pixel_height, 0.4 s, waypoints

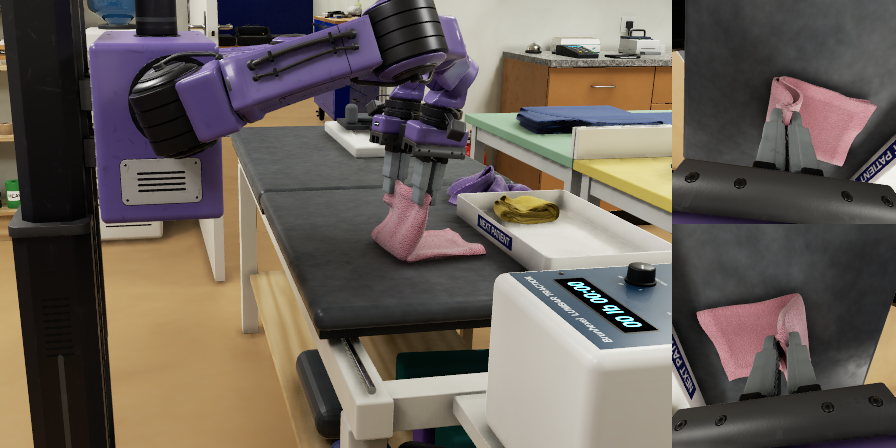R 152 328 1305, -15 99 1, -92 -14 -36, 13. L 106 332 1389, -11 99 -11, 92 14 36, 7. Base. Camera 439, 0 28 96, 100 -1 0

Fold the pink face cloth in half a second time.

R436195109498497505494 L402187104498497505497
